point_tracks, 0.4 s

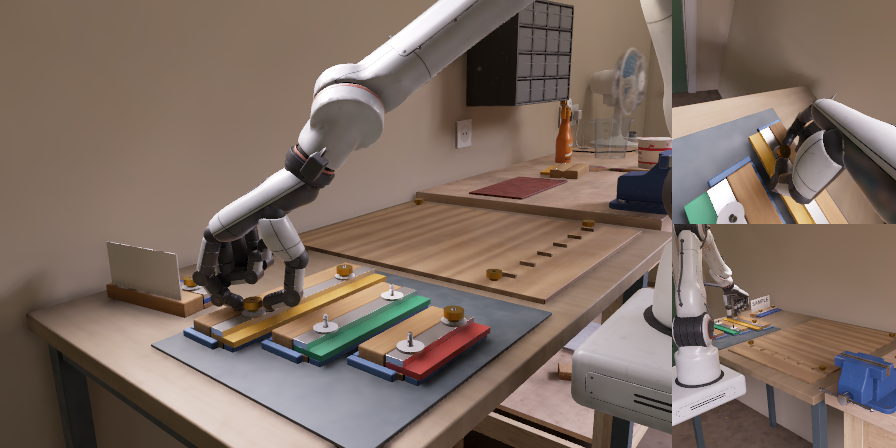R -108 115 747, 5 97 23, -97 -1 23, 13, tips 25 42 154, 26 89 156, 9 63 99, -14 59 88, -31 58 79. Camera 317, -4 -97 -24
0: (245.9, 221.5, 0.719)
1: (265.2, 310.3, 0.743)
2: (241.6, 309.2, 0.750)
3: (0.025, 0.042, 0.154)
4: (0.026, 0.089, 0.156)
5: (0.009, 0.063, 0.099)
6: (-0.014, 0.059, 0.088)
7: (-0.031, 0.058, 0.079)

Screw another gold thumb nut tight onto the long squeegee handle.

0: (245.8, 221.4, 0.719)
1: (261.5, 309.9, 0.744)
2: (245.0, 309.1, 0.749)
3: (0.008, 0.049, 0.154)
4: (0.041, 0.083, 0.156)
5: (0.009, 0.064, 0.098)
7: (-0.030, 0.058, 0.079)
